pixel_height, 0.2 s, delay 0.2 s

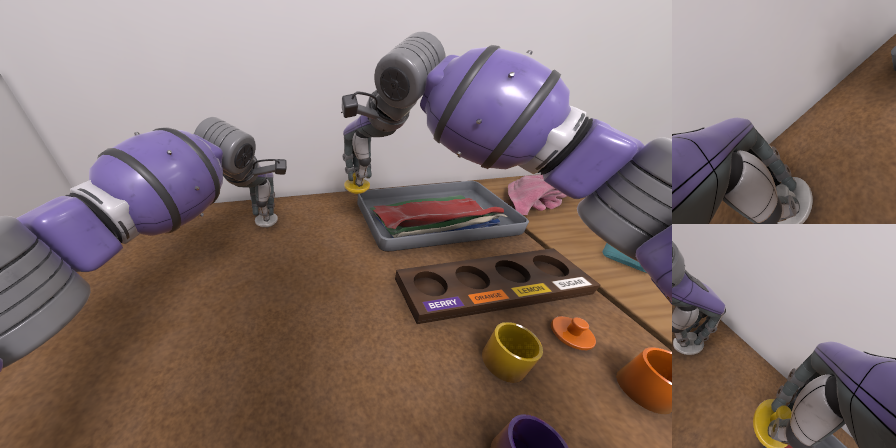R 41 234 492, -1 100 2, -35 -3 94, 8, tips 16 34 124, 22 57 126, 4 56 125, -12 51 122. L -157 337 521, 0 100 3, 1 3 -100, 8, tips 15 -33 124, 21 -54 126, 4 -58 126, -12 -50 122. Base. Head -11 35. Camera 366, 0 58 81, 100 0 0

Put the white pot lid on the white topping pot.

R360176134500501500492t502511497i499491496m501498498r500500500 L264200062500501500492t500492498i500504499m500504498r500501500 B500500500
